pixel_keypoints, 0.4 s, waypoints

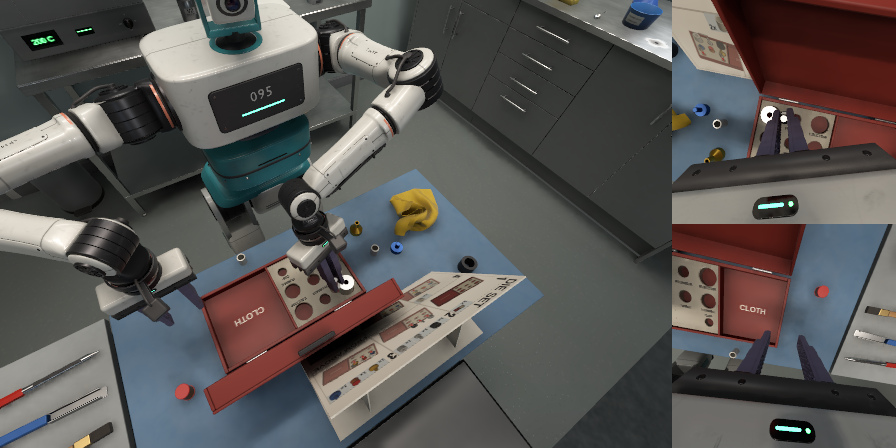R -306 173 615, -2 55 83, -83 46 -32, 50. L -1 136 720, 25 70 67, -63 65 -44, 12. Base. Camera 783, 2 -55 -83

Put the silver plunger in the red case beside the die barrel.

R319593501364613501330642501 L473552532486604531491594524 B500500500
